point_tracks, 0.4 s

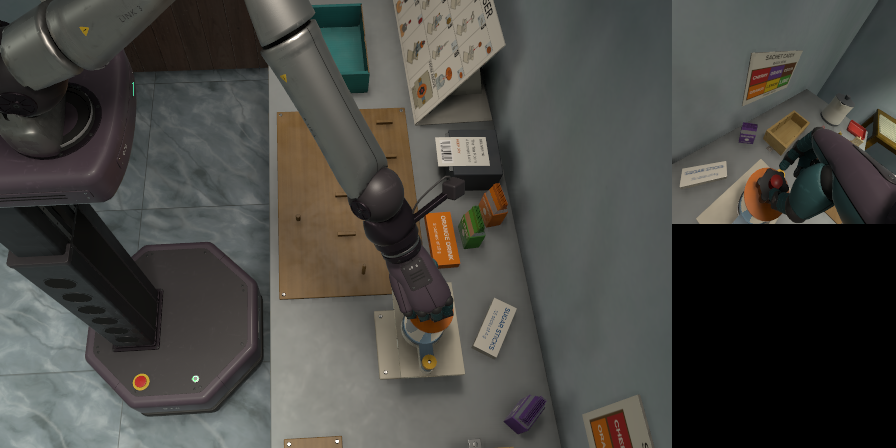R 159 118 925, 23 35 91, 39 82 -41, 14, tips 15 26 124, 15 67 125, 6 44 74, -10 40 66, -22 39 60. Base. Camera 1163, 1 -44 -90
0: (428.4, 277.5, 0.816)
1: (430.0, 287.9, 0.932)
2: (439.9, 306.9, 0.918)
3: (0.015, 0.026, 0.124)
4: (0.015, 0.067, 0.125)
5: (0.006, 0.044, 0.074)
6: (-0.010, 0.040, 0.066)
7: (-0.022, 0.039, 0.060)
base: (0.000, 0.000, 0.000)

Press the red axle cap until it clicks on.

0: (427.0, 280.4, 0.827)
1: (428.8, 290.2, 0.943)
2: (438.7, 309.3, 0.929)
7: (-0.021, 0.039, 0.060)
